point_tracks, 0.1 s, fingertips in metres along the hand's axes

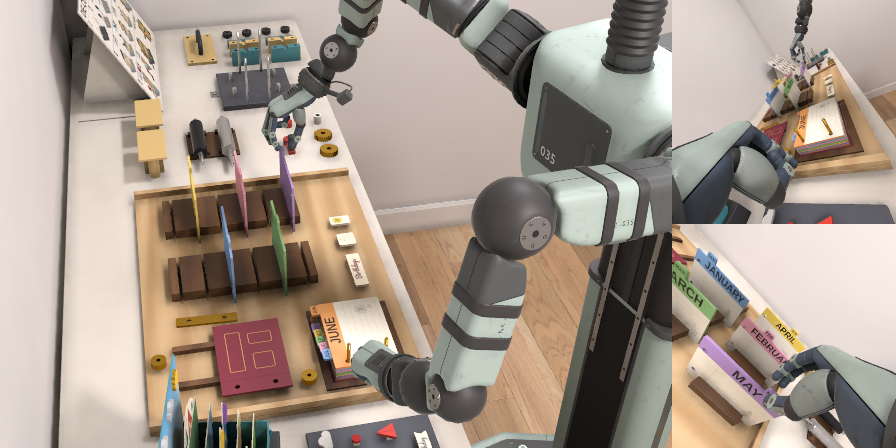R -98 -155 1767, -6 86 51, -98 6 -21, 18, tips 12 24 105, 20 54 106, 6 55 106, -8 34 55. L 65 223 1338, 4 51 86, 68 61 -40, 0, tips 18 -37 68, 14 -41 105, 5 -36 63, -8 -34 56. Base. Camera 1087, 1 -80 -60
0: (286.1, 84.0, 1.705)
1: (293.7, 141.9, 1.771)
2: (274.3, 142.7, 1.763)
3 thumb: (0.012, 0.024, 0.105)
4 index: (0.020, 0.054, 0.106)
5 middle: (0.006, 0.055, 0.106)
6 ring: (-0.008, 0.034, 0.055)
10: (379.3, 343.9, 1.234)
11: (384.3, 381.0, 1.334)
12: (374.7, 371.6, 1.342)
13 thumb: (0.018, -0.037, 0.068)
14 index: (0.014, -0.041, 0.105)
15 middle: (0.005, -0.036, 0.063)
16 ring: (-0.008, -0.034, 0.056)
base: (0.000, 0.000, 0.000)

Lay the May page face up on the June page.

0: (285.4, 91.6, 1.715)
1: (292.6, 149.2, 1.780)
2: (273.3, 149.9, 1.771)
6 ring: (-0.009, 0.034, 0.055)
10: (379.3, 344.0, 1.234)
11: (384.3, 381.1, 1.334)
12: (374.7, 371.7, 1.342)
13 thumb: (0.019, -0.037, 0.068)
14 index: (0.014, -0.040, 0.105)
